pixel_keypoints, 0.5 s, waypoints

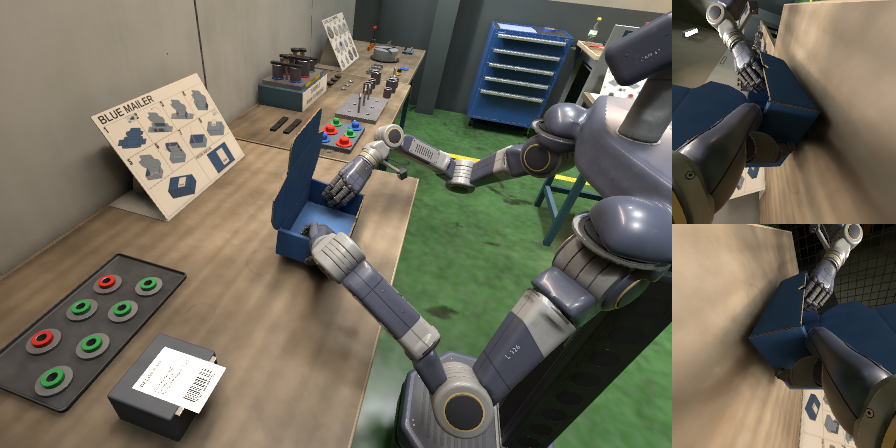R -1 -61 1039, -66 58 47, -20 47 -86, 9, tips 16 43 125, 20 65 124, 4 68 124, -12 66 121, -28 84 109. L -63 79 849, -58 41 70, -35 65 -67, 7, tips 19 -44 124, 20 -64 124, 4 -67 124, -13 -66 121, -27 -68 109. Base. Camera 1481, 8 -79 -61

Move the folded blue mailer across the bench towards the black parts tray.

R529427497500465493498469499t502517494i500500500m500500500r500500500l500500500 L503518503472553506475543501t501485494i501502499m500500500r500501500l500501500 B569491484
